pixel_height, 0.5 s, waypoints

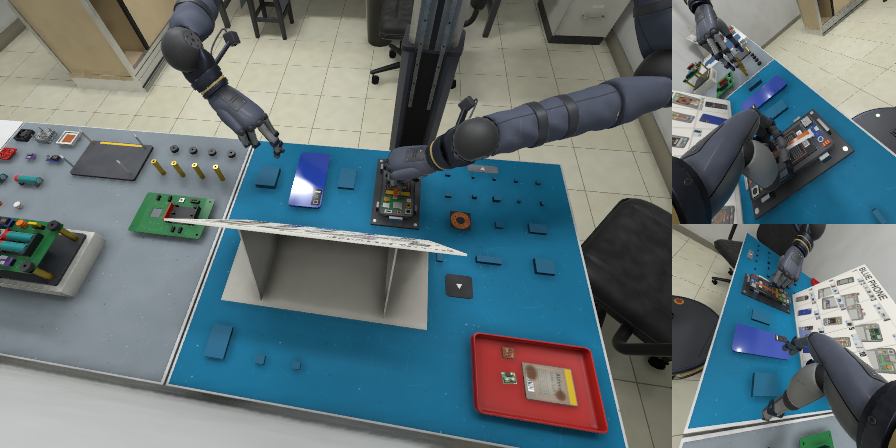R -203 536 525, 1 100 0, 84 -1 -54, 94, tips 15 -8 124, 24 101 126, 6 102 125, -10 40 66, -21 39 60. L 122 607 461, 1 99 12, 96 2 -29, 0, tips 18 -38 106, 19 -52 108, 6 -44 71, -10 -41 63, -22 -39 57. Base. Camera 649, -5 87 49, 100 5 0

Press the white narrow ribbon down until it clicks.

R259141113500500500501t500499500i500500500r500500500l500500500 L401179037501480504500t500499500i500501500m500500500r500500500l501500499 B500500500
